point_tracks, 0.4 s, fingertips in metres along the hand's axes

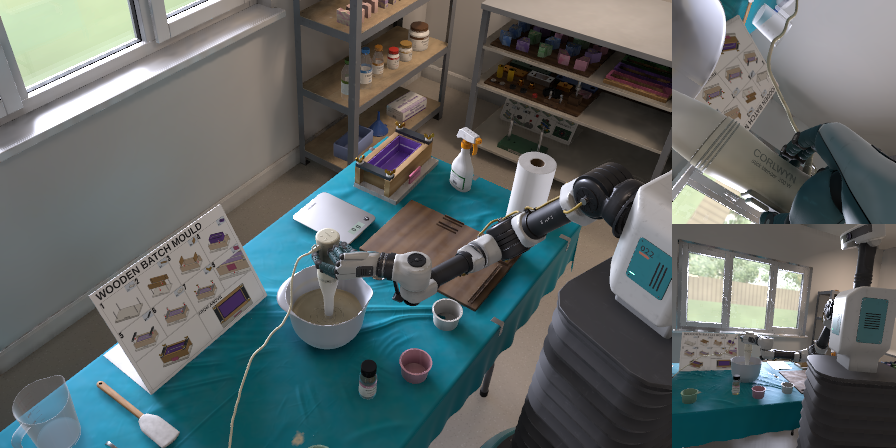R -21 63 1630, -64 -52 57, -77 42 -48, 46, tips 16 14 124, 23 75 125, 6 76 125, -10 43 56, -22 42 51. Base. Camera 1434, 0 -74 -67
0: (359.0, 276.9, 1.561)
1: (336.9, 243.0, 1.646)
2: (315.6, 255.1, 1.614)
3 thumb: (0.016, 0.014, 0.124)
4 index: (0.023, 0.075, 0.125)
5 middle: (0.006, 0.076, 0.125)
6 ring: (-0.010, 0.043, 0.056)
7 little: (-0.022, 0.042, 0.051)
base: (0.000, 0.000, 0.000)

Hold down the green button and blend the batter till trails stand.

0: (359.0, 276.9, 1.562)
1: (334.5, 244.3, 1.642)
2: (318.0, 253.7, 1.618)
3 thumb: (0.018, 0.038, 0.119)
4 index: (0.023, 0.064, 0.123)
5 middle: (0.006, 0.064, 0.122)
7 little: (-0.021, 0.041, 0.051)
